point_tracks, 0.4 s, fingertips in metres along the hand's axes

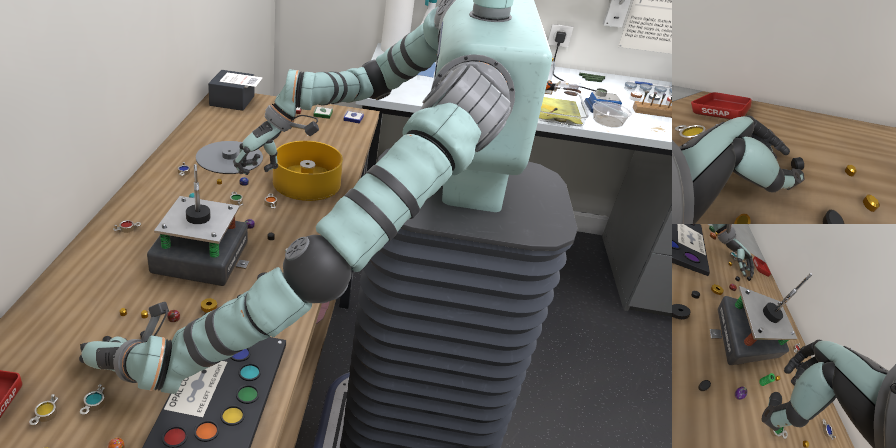R -171 -109 1353, -8 82 57, -91 17 -37, 19, tips 14 17 91, 14 61 92, 6 36 63. L -393 204 1073, -25 1 97, 97 -8 25, 15, tips 13 -20 105, 12 -59 106, 6 -36 62. Base. Camera 822, 7 -82 -57
0: (255.7, 121.5, 1.285)
1: (264.1, 171.0, 1.360)
2: (246.7, 173.6, 1.346)
3 thumb: (0.014, 0.017, 0.091)
4 index: (0.014, 0.061, 0.092)
5 middle: (0.006, 0.036, 0.063)
10: (96.2, 356.6, 0.957)
11: (115.5, 341.4, 1.077)
12: (94.1, 344.0, 1.069)
13 thumb: (0.013, -0.020, 0.105)
14 index: (0.012, -0.059, 0.106)
15 middle: (0.006, -0.036, 0.062)
base: (0.000, 0.000, 0.000)

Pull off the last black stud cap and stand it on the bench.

0: (255.7, 121.5, 1.285)
1: (264.2, 171.0, 1.360)
2: (246.6, 173.6, 1.346)
4 index: (0.014, 0.062, 0.092)
10: (97.2, 354.4, 0.968)
11: (116.1, 339.7, 1.088)
12: (95.2, 342.3, 1.080)
14 index: (0.012, -0.058, 0.106)
